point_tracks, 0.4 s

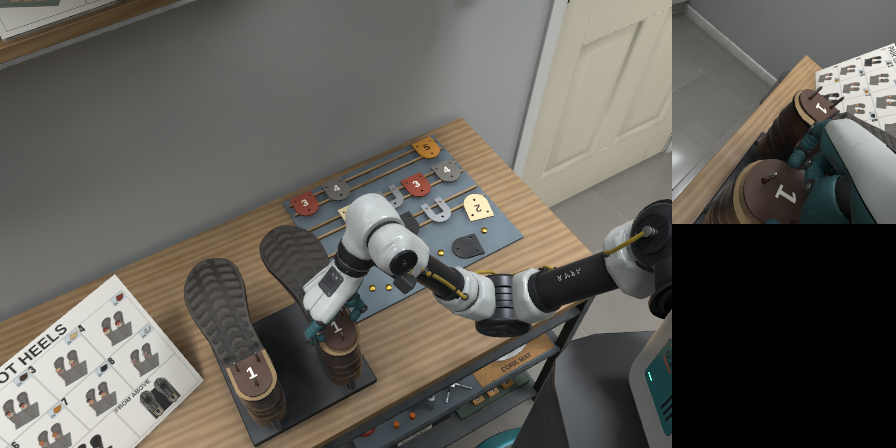R 2 181 1036, 11 62 77, -82 50 -28, 34, tips 16 13 111, 15 80 111, 6 45 64, -11 43 57, -22 41 51. Base. Camera 1956, -7 -59 -81
0: (327.7, 290.9, 0.943)
1: (349.2, 320.1, 1.043)
2: (323.3, 337.4, 1.028)
3: (0.016, 0.013, 0.111)
4: (0.015, 0.080, 0.111)
5: (0.006, 0.045, 0.064)
6: (-0.011, 0.043, 0.057)
7: (-0.022, 0.041, 0.051)
base: (0.000, 0.000, 0.000)

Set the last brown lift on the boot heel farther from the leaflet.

0: (326.8, 288.1, 0.935)
1: (351.0, 316.2, 1.037)
2: (320.0, 336.8, 1.019)
3: (0.017, 0.006, 0.122)
4: (0.015, 0.089, 0.124)
5: (0.006, 0.044, 0.066)
6: (-0.011, 0.043, 0.059)
7: (-0.022, 0.041, 0.052)
